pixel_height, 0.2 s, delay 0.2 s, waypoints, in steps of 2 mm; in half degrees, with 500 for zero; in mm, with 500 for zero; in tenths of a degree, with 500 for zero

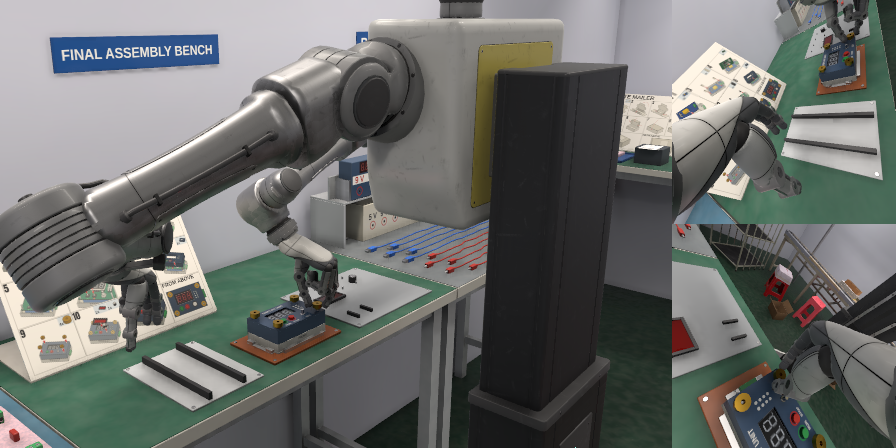R -40 542 1289, 0 100 -1, 98 0 -20, 8, tips 16 34 135, 17 68 135, 7 48 68, -11 45 61. L -331 504 1073, 0 100 0, -3 0 -100, 84, tips 11 -1 133, 26 -101 135, 7 -101 135, -11 -43 71. Base. Camera 1418, 0 28 96, 100 0 0

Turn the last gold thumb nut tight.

R316300438501435500492t501515495i501487496m500499507r500498505 L143329457500500500501t500501500i500500500m500500500r500500500 B500500500
